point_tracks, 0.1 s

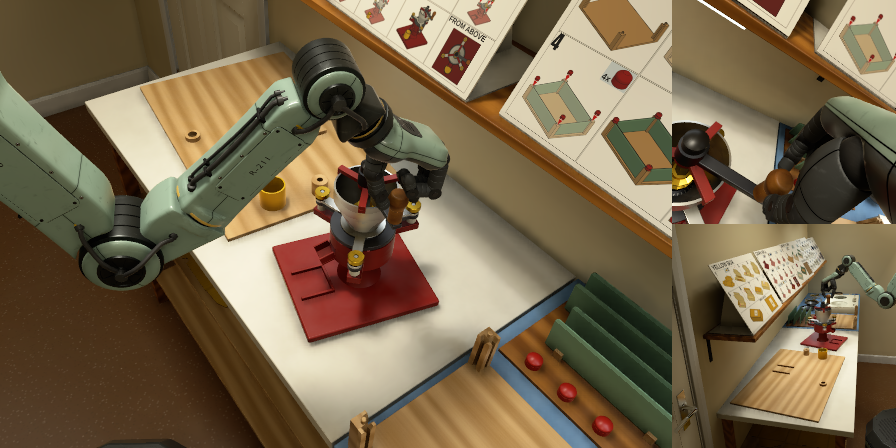R 92 -41 864, -3 70 72, 94 -22 26, 15, tips 19 32 149, 20 80 150, 8 52 89, -13 48 79. Base. Camera 885, 3 -70 -71
0: (408.2, 128.5, 0.778)
1: (387.1, 197.8, 0.860)
2: (409.1, 192.7, 0.869)
3: (0.019, 0.032, 0.149)
4: (0.020, 0.080, 0.150)
5: (0.008, 0.052, 0.089)
6: (-0.013, 0.048, 0.079)
base: (0.000, 0.000, 0.000)

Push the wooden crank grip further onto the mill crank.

0: (408.3, 128.6, 0.779)
1: (392.0, 196.8, 0.862)
2: (404.4, 193.9, 0.867)
3: (0.020, 0.041, 0.147)
4: (0.021, 0.072, 0.148)
5: (0.008, 0.052, 0.085)
6: (-0.013, 0.048, 0.076)
